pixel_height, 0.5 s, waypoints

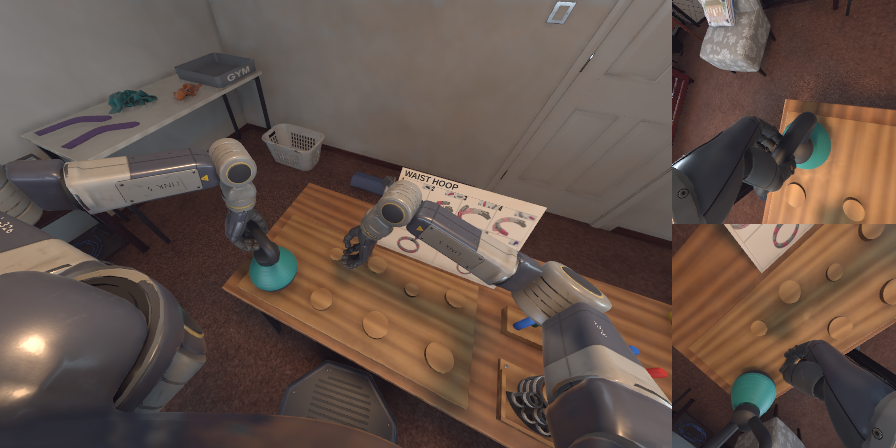R 2 500 334, -84 50 21, 49 87 -9, 13, tips 23 78 101, 21 105 124, 4 106 125, -13 106 122, -28 104 102. L -198 485 352, 43 89 15, 84 -45 29, 12, tips 20 -38 122, 20 -67 125, 3 -63 126, -13 -62 122, -28 -59 109. Base. Camera 737, 0 78 62, 100 0 0

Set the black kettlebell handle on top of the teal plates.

R336241237500500500499t500500500i500500500m500500500r501500500l500500500 L261233253500500500531t497520502i500483499m500484499r500483500l499484501 B500500500
